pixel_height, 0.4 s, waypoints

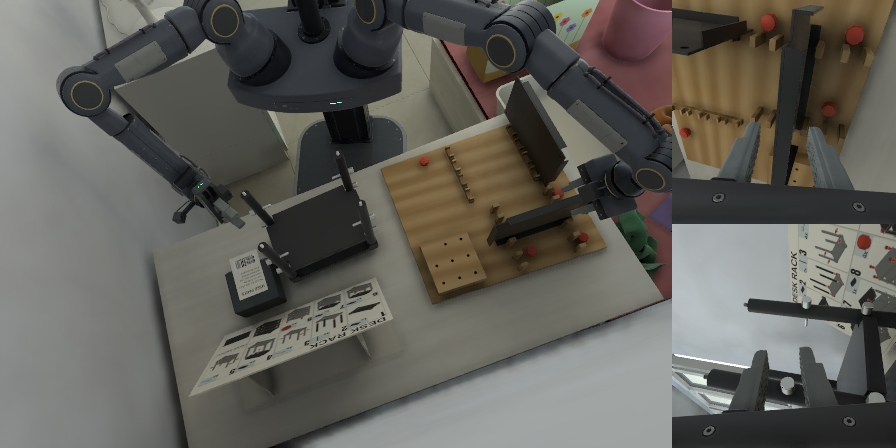R -392 901 364, 75 -22 -62, 8 96 -25, 26. L 351 893 358, -26 95 16, 28 24 -93, 40. Base. Camera 1092, -16 93 35, 99 17 0

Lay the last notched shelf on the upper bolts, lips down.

R235218191 L548208117500501500500
